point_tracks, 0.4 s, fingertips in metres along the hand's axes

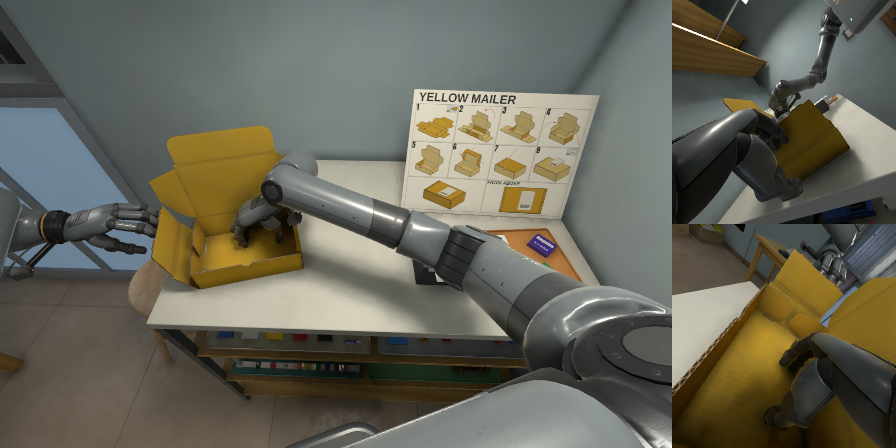R -183 38 720, -1 64 77, -100 3 -4, 64, tips 16 5 123, 27 85 125, 6 86 124, -16 86 121. L -404 35 632, 63 37 68, -74 55 38, 55, tips 17 -11 123, 27 -82 125, 6 -82 125, -16 -82 121. Base. Head -17 50. Camera 593, 0 -64 -76
0: (249.4, 204.5, 0.628)
1: (277.3, 237.9, 0.721)
2: (242.6, 239.1, 0.718)
3 thumb: (0.016, 0.005, 0.123)
4 index: (0.027, 0.085, 0.125)
5 middle: (0.006, 0.086, 0.124)
6 ring: (-0.016, 0.086, 0.121)
10: (78.0, 218.1, 0.550)
11: (138.1, 248.6, 0.646)
12: (155.5, 230.1, 0.617)
13 thumb: (0.017, -0.011, 0.123)
14 index: (0.027, -0.082, 0.125)
15 middle: (0.006, -0.082, 0.125)
16 ring: (-0.016, -0.082, 0.121)
base: (0.000, 0.000, 0.000)
head: (-0.295, 0.874)

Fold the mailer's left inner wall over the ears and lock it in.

0: (253.3, 210.4, 0.644)
1: (277.0, 242.8, 0.736)
2: (249.0, 243.8, 0.733)
3 thumb: (0.017, 0.009, 0.124)
4 index: (0.027, 0.084, 0.125)
5 middle: (0.006, 0.085, 0.125)
10: (108.1, 208.2, 0.555)
11: (163.4, 239.9, 0.651)
12: (181.2, 222.1, 0.623)
13 thumb: (0.017, -0.015, 0.123)
14 index: (0.027, -0.081, 0.125)
15 middle: (0.006, -0.081, 0.125)
16 ring: (-0.016, -0.081, 0.121)
head: (-0.294, 0.873)
